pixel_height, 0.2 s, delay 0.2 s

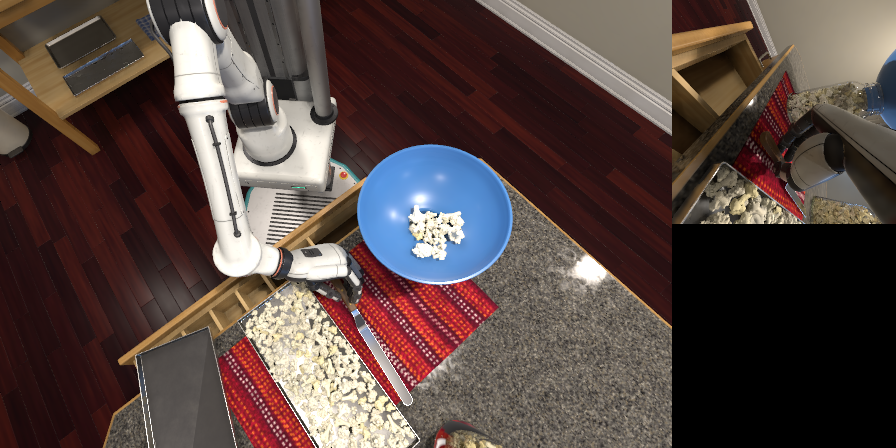R -43 832 138, 31 82 -48, 84 0 54, 12, tips 21 53 176, 31 87 179, 6 84 178, -18 78 173, -39 81 155. Camera 868, -6 93 35, 100 7 0

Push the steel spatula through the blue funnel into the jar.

R339287087500500500488t504530488i498478492m500491496r500500500l500500500
